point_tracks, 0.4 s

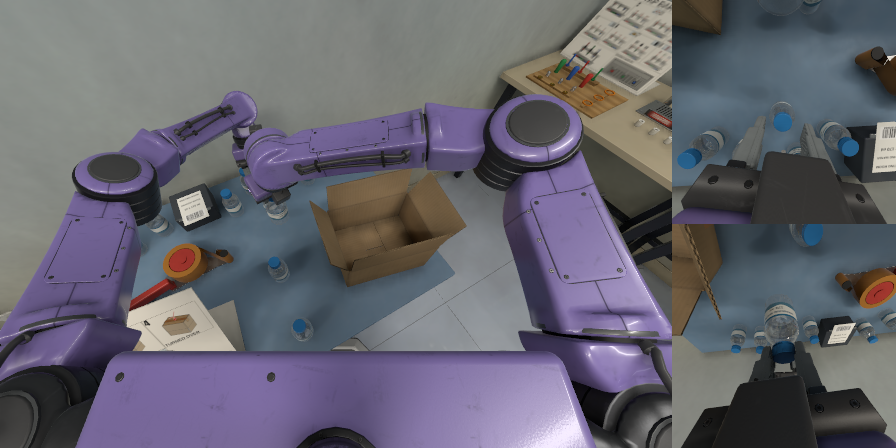R -152 -73 600, -26 14 96, -82 49 -29, 30. L -223 -131 769, 7 69 72, -96 24 -14, 49. Base. Head 0 60. Camera 757, 0 -50 -87
0: (271.4, 176.2, 0.485)
1: (279.8, 187.4, 0.607)
2: (261.0, 197.1, 0.593)
10: (248.8, 143.7, 0.683)
11: (249.7, 182.3, 0.765)
12: (272.6, 177.4, 0.774)
base: (0.000, 0.000, 0.000)
head: (0.000, 1.050)

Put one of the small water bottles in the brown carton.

0: (317.3, 137.3, 0.419)
1: (317.5, 159.3, 0.540)
2: (301.0, 165.7, 0.531)
10: (248.7, 143.7, 0.682)
11: (249.7, 182.3, 0.764)
12: (272.6, 177.4, 0.774)
